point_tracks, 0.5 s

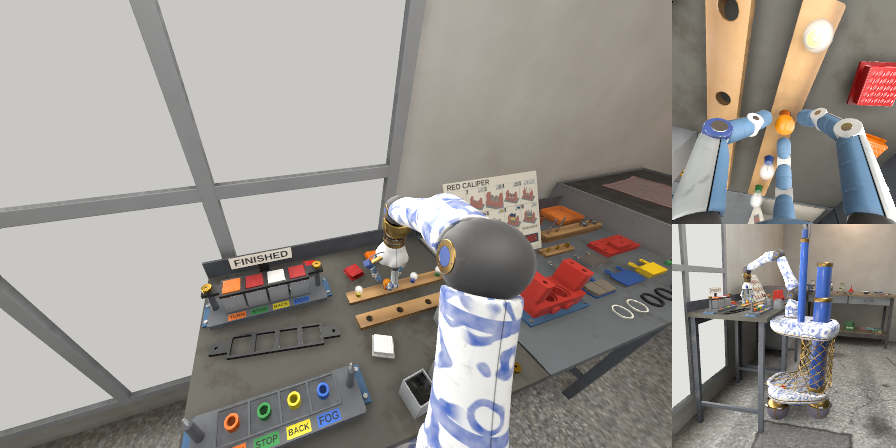R 159 174 733, 1 83 56, -8 -56 83, 34, tips 0 -24 146, 22 13 146, -22 12 146. Base. Head -4 34. Camera 1464, 0 -83 -56
0: (391.6, 249.4, 0.666)
1: (389.0, 286.1, 0.711)
2: (384.4, 272.9, 0.755)
3: (0.000, -0.024, 0.146)
4: (0.022, 0.013, 0.146)
5: (-0.022, 0.012, 0.146)
base: (0.000, 0.000, 0.000)
head: (-0.064, 0.596)

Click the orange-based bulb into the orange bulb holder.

0: (391.4, 250.5, 0.669)
1: (388.0, 284.8, 0.720)
2: (384.9, 275.7, 0.751)
3: (0.000, -0.014, 0.146)
4: (0.014, 0.008, 0.147)
5: (-0.015, 0.009, 0.146)
